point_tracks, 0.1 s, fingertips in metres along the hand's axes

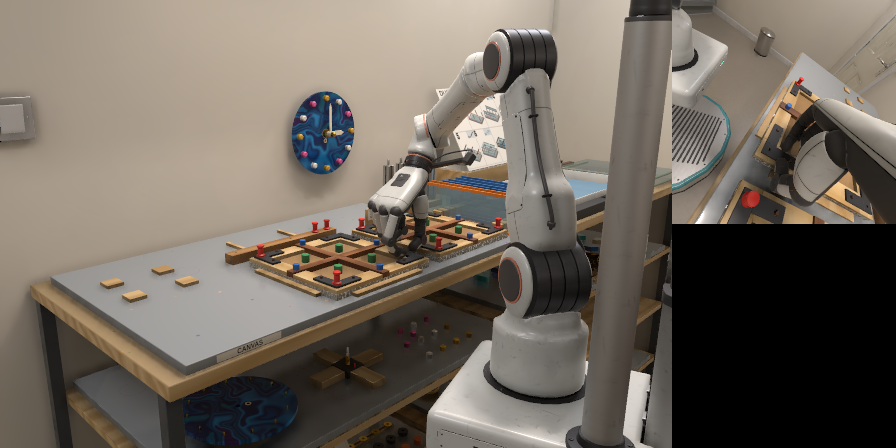R 156 69 1389, 8 97 24, -73 22 -65, 6, tips 24 46 155, 25 83 157, 9 64 89, -14 60 80, -31 59 72. Base. Camera 1312, -1 -96 -26
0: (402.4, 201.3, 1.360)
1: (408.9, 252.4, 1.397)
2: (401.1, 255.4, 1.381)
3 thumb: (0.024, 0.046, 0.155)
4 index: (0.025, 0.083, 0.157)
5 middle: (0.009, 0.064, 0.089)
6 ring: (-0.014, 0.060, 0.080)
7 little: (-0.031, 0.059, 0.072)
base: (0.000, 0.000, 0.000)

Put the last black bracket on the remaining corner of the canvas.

0: (402.4, 201.3, 1.360)
1: (408.0, 252.7, 1.396)
2: (402.1, 255.0, 1.382)
3 thumb: (0.024, 0.052, 0.153)
4 index: (0.027, 0.077, 0.155)
6 ring: (-0.015, 0.060, 0.079)
7 little: (-0.030, 0.059, 0.073)
